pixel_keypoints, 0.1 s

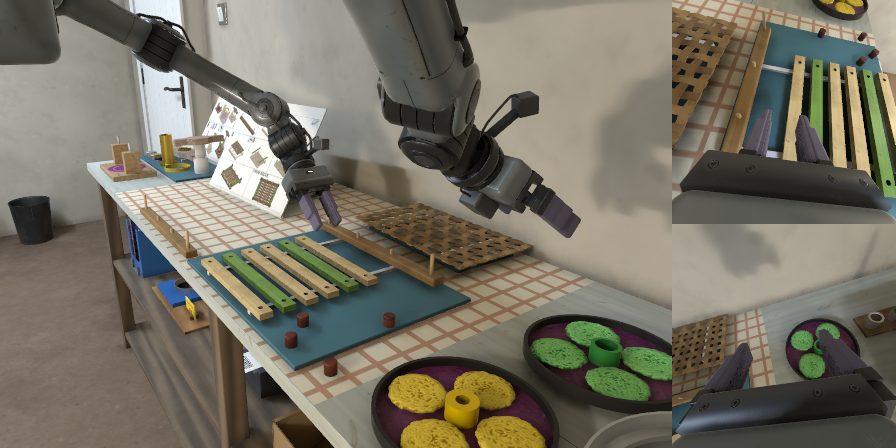R 265 -16 671, 74 42 53, 43 30 -85, 94. L -20 -6 1039, 41 84 -35, -83 19 -53, 35. Base. Camera 418, 0 -94 -33

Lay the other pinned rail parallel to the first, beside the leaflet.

R644417500666464500732501500 L489426483501503484523495485 B500500500
